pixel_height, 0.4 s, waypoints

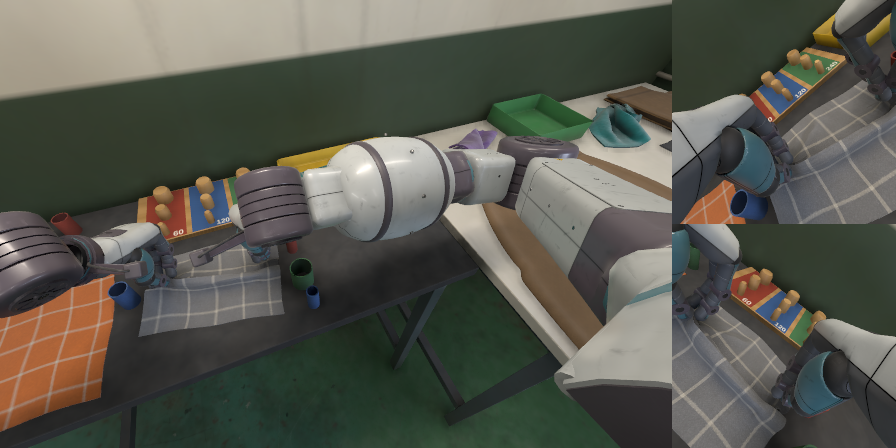R -150 474 337, -1 100 -1, -48 0 88, 0, tips 14 58 151, 30 58 153, 6 74 155. L -322 476 285, 1 100 -1, 15 -1 -99, 0, tips 21 -55 151, 29 -73 154, 6 -73 151. Head -32 49. Camera 530, 0 75 66, 100 0 0

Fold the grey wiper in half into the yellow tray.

R259255055500500500521t506477502i502523503m500506499 L163277052t504479491i500520492m500501500
